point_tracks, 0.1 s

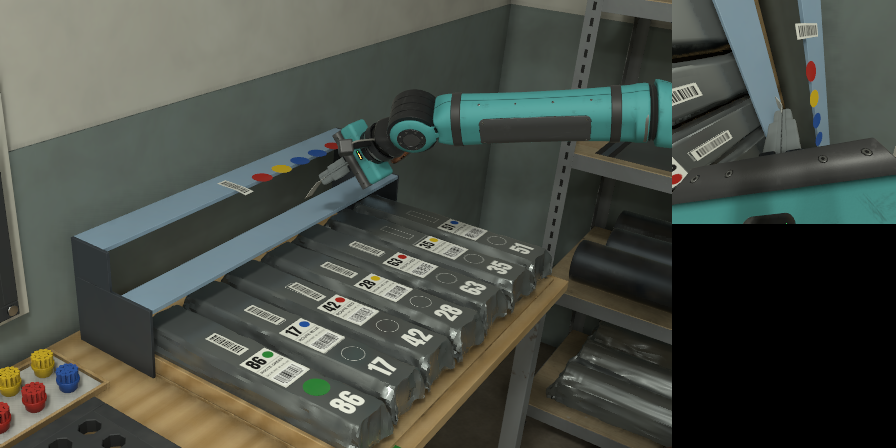R -15 -88 1490, -65 37 66, -50 -87 0, 0. Camera 782, 5 -90 -43
0: (371.2, 147.2, 1.411)
1: (329.6, 180.0, 1.490)
2: (324.3, 170.7, 1.490)

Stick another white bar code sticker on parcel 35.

0: (406.1, 155.0, 1.454)
1: (364.7, 187.5, 1.533)
2: (359.3, 178.5, 1.533)
